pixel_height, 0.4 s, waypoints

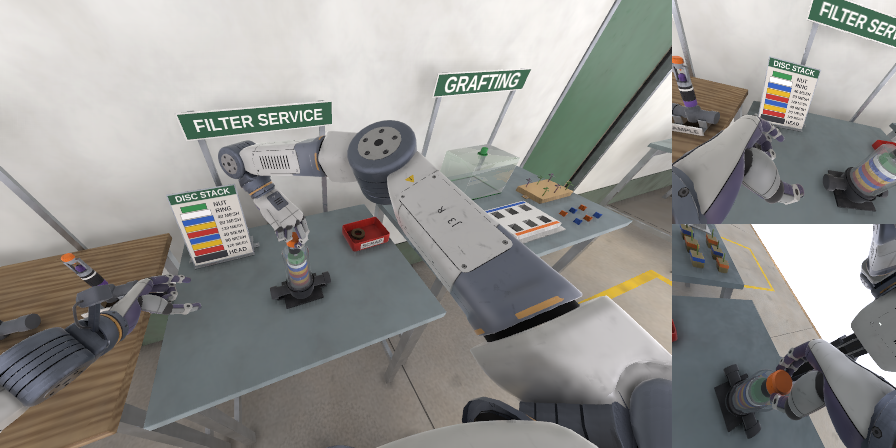R -112 408 415, 0 100 0, 82 0 -57, 29, tips 15 24 124, 24 68 126, 6 68 125, -10 43 56, -22 42 51. L -338 457 288, 59 64 49, 63 1 -77, 49, tips 15 -3 124, 15 -90 126, 6 -43 74, -10 -40 66, -21 -39 60. Base. Camera 649, 0 65 76, 100 0 0

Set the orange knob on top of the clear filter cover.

R292238238500500500485t501515496i498489496m500493498r500499500l501500500 L188292192500500500499t500500500m500501499r500500500l500500500 B500500500
